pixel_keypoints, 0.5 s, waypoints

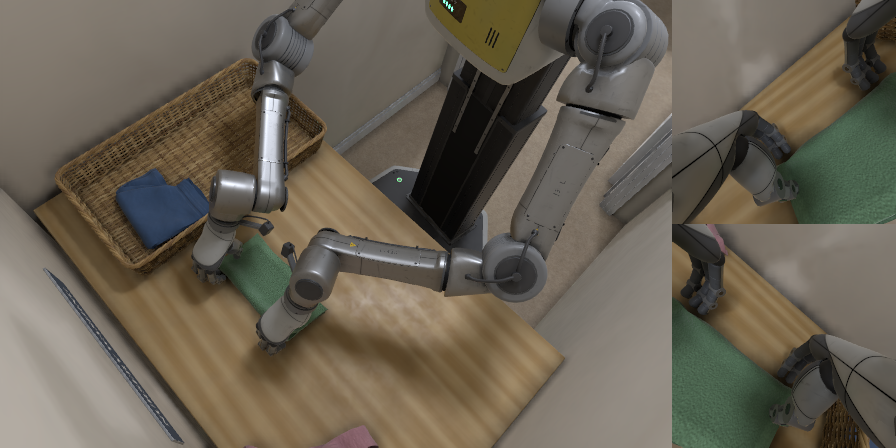R -240 91 1125, 8 31 95, -66 72 -18, 41, tips 14 22 134, 25 80 135, 7 79 135, -12 80 131. L -109 215 1070, 10 33 94, 76 -63 14, 41, tips 14 -22 134, 25 -80 135, 7 -80 136, -11 -79 132. Base. Camera 1089, 6 -46 -89

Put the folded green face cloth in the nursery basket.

R374536486397548487379575485t500500500i500501500m500500500r500500500 L433634486454639487433663485t500500500i499500501m500500500r500500500 B500500500
